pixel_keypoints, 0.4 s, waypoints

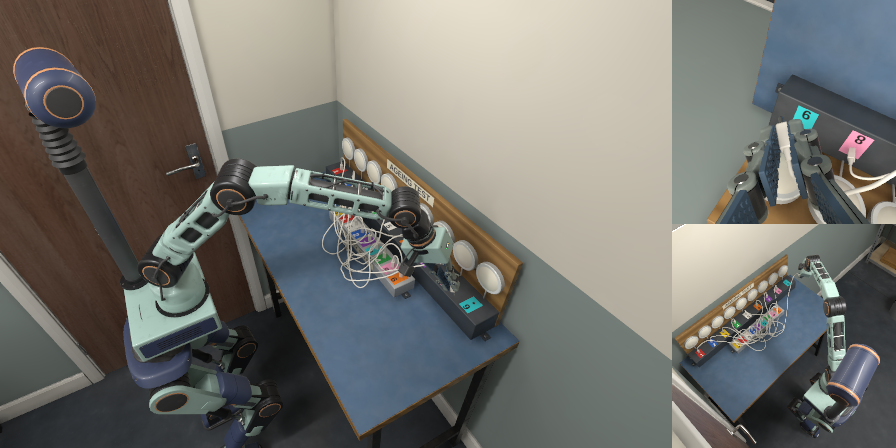R 283 147 990, 50 65 58, -77 3 64, 11. Base. Camera 1024, -4 -75 -66

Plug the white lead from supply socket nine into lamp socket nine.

R620559555637585572630581565 B500500500
